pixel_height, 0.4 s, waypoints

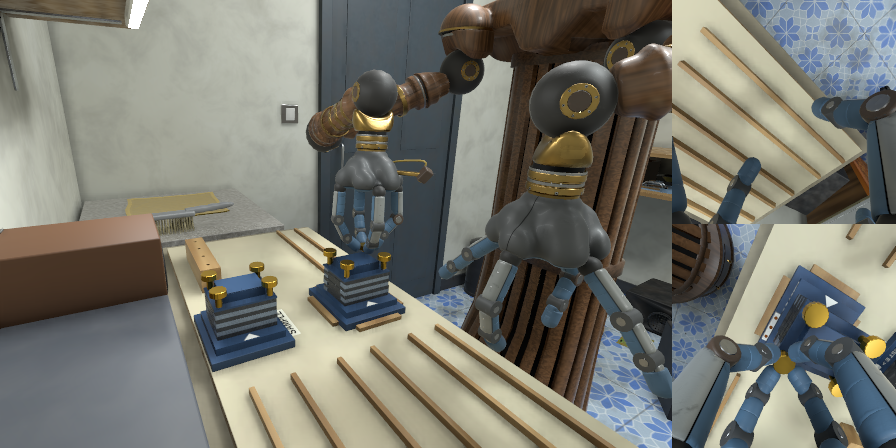R 64 265 709, -2 100 -9, -97 -4 -23, 20, tips 0 -19 177, 20 0 178, 0 20 178, -19 0 178. L 256 276 435, 0 100 0, 87 0 49, 88, tips 0 54 179, 146 0 158, 0 -54 179, -146 0 157. Camera 391, 1 31 95, 100 -2 0

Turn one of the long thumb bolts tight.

R365241126497593492485t500508496i487503493m499486492r513498493 L525325115500500500499t500501500i501500500m500500500r500500501
